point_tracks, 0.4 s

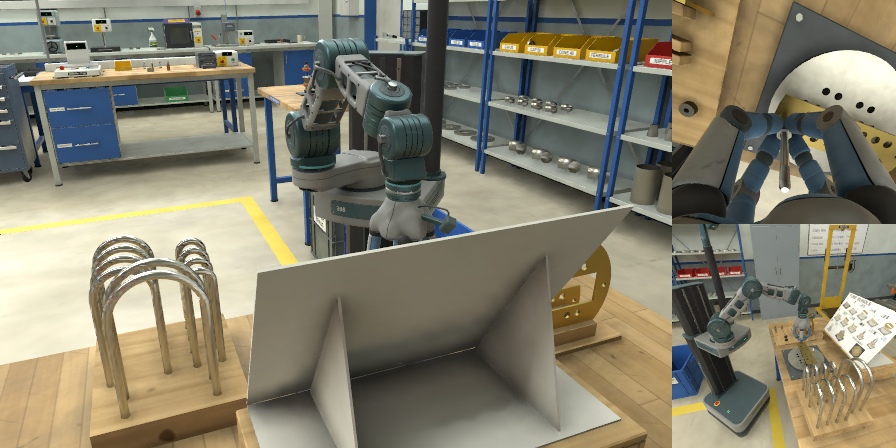R 116 100 973, 2 93 37, -100 0 5, 11, tips 0 -15 157, 15 0 157, 0 15 156, -15 0 157. Base. Camera 561, -2 -93 -37
0: (401.3, 216.6, 0.928)
1: (407.9, 278.8, 0.972)
2: (390.8, 278.6, 0.973)
3: (0.000, -0.015, 0.157)
4: (0.015, 0.000, 0.157)
5: (0.000, 0.015, 0.156)
6: (-0.015, 0.000, 0.157)
base: (0.000, 0.000, 0.000)

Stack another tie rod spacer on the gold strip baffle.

0: (401.2, 216.6, 0.928)
1: (410.1, 278.7, 0.972)
2: (388.6, 278.6, 0.974)
3: (0.000, -0.019, 0.157)
4: (0.018, 0.000, 0.157)
5: (0.000, 0.018, 0.156)
6: (-0.018, 0.000, 0.157)
